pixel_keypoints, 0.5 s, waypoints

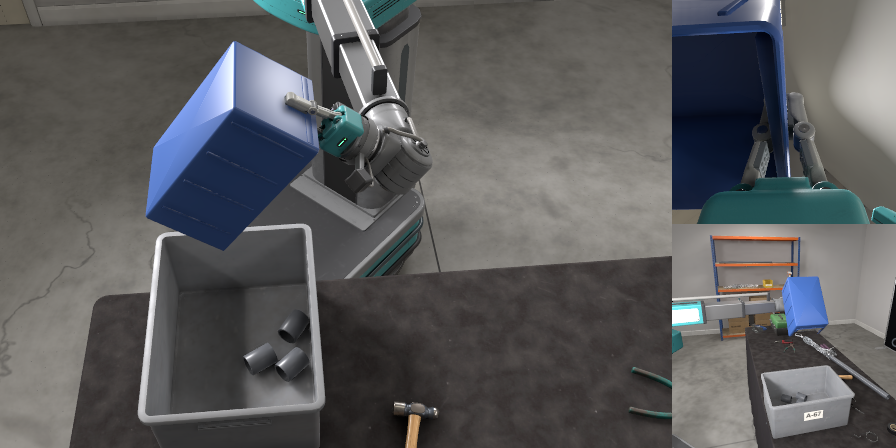R -59 -154 937, -79 -35 -51, 61 -56 -56, 3. Camera 1237, 0 -66 -75

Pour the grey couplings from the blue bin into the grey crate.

R526346471448294469456280472
